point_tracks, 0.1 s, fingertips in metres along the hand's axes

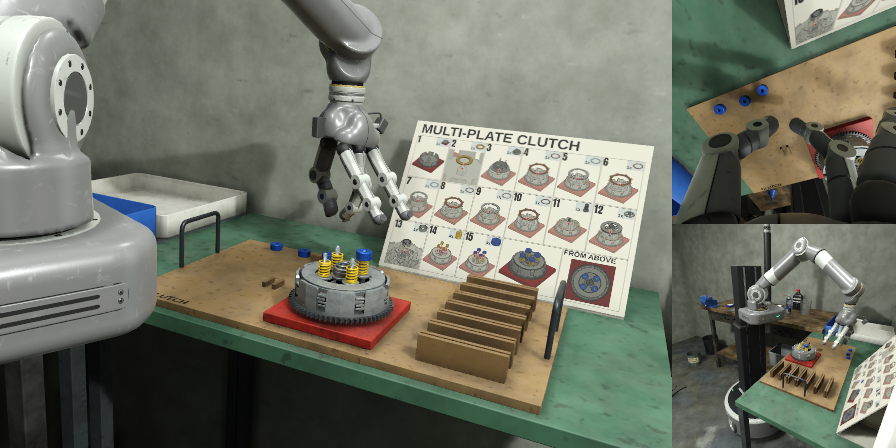R 5 -30 1043, -7 97 24, 66 22 -72, 14, tips 0 -20 176, 30 125 157, 0 18 178, -30 125 157. Camera 360, 7 -96 -25
0: (342.8, 135.2, 1.014)
1: (331.4, 203.4, 1.055)
2: (344.6, 207.4, 1.031)
3 thumb: (0.000, -0.020, 0.176)
4 index: (0.030, 0.125, 0.157)
5 middle: (0.000, 0.018, 0.178)
6 ring: (-0.030, 0.125, 0.157)

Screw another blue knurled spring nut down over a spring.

0: (337.7, 152.1, 1.054)
1: (324.8, 217.2, 1.093)
2: (341.1, 220.7, 1.076)
4 index: (0.030, 0.124, 0.157)
6 ring: (-0.030, 0.124, 0.157)
